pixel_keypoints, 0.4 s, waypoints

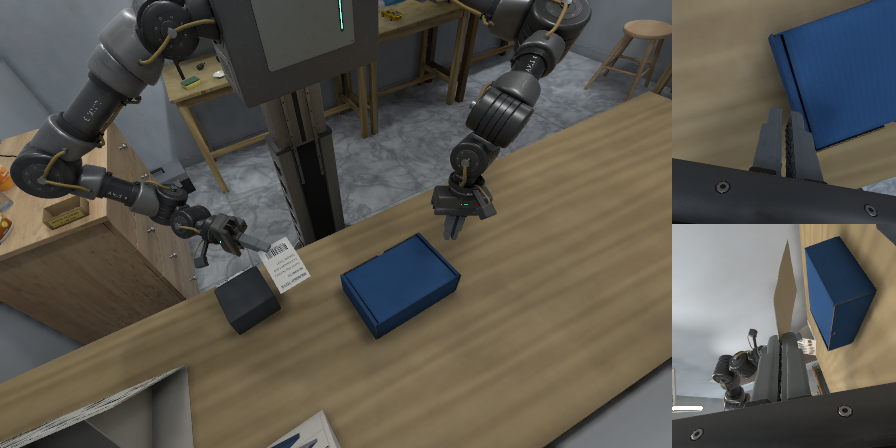R -165 56 753, 92 30 -24, 4 55 84, 0. L 267 23 755, 1 75 66, -100 -2 3, 6. Base. Camera 762, -11 -64 -76

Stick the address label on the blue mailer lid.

R437507490481527484482536492 L618480437598543441606544443 B500500500
